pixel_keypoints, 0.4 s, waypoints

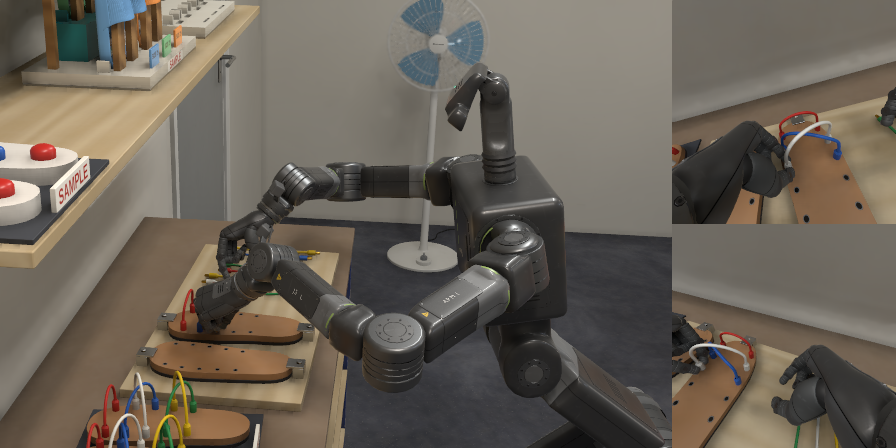R -207 102 1972, -7 99 -11, -99 -6 9, 10, tips 15 29 124, 15 65 126, 6 43 74, -10 40 66, -21 39 59. L -226 189 1824, -6 69 72, 100 3 6, 0, tips 16 -37 123, 17 -57 125, 7 -45 63, -10 -43 56, -22 -42 51. Base. Camera 911, 3 -93 -37

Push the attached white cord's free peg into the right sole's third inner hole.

R404486500408573500391572500t499500500i500500499m500500500r500500500l500500499 L378587501387648501374649501t503473487i504528486m500500500r500500500l500500500 B500500500
